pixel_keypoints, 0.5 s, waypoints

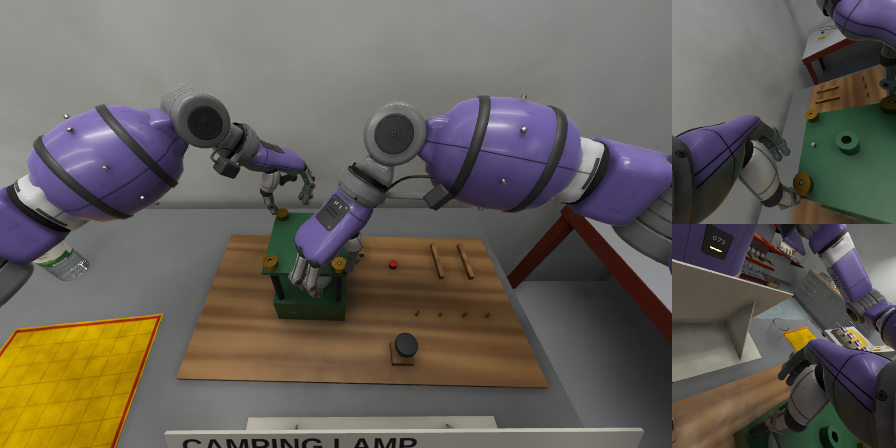R -8 81 405, 0 68 73, -82 41 -39, 48, tips 16 12 124, 24 75 126, 6 75 125, -10 40 66. L -90 -43 520, 0 68 73, -82 42 -39, 47, tips 13 -13 125, 24 -75 125, 7 -76 126, -10 -40 66. Base. Head 0 47. Camera 1288, 0 -68 -73

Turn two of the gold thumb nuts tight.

R474492513493558505463585516t499512499i500501500m500500500r500500499 L459388487453478494479461486t503490499r500500500 B500500500
